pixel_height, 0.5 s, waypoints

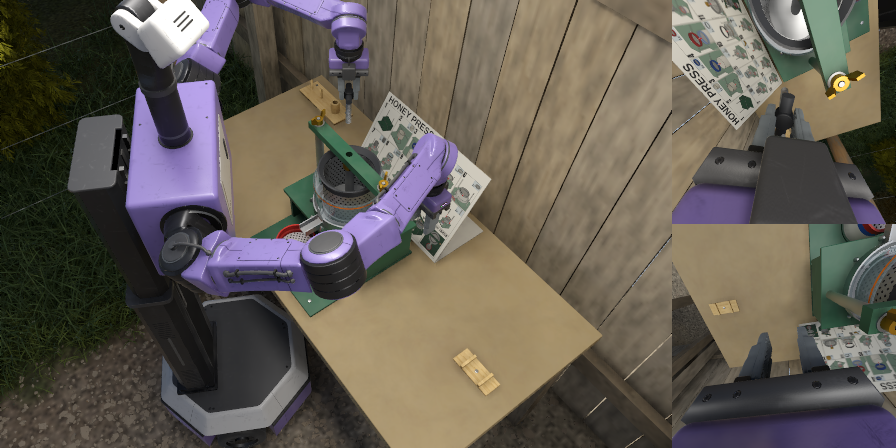R 179 1033 767, 0 100 0, -60 0 80, 38. L 20 987 1144, 0 100 1, -100 0 2, 25. Base. Camera 1394, -1 80 59, 100 1 0

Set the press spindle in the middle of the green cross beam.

R421220361500500500500 L351104465500574501475
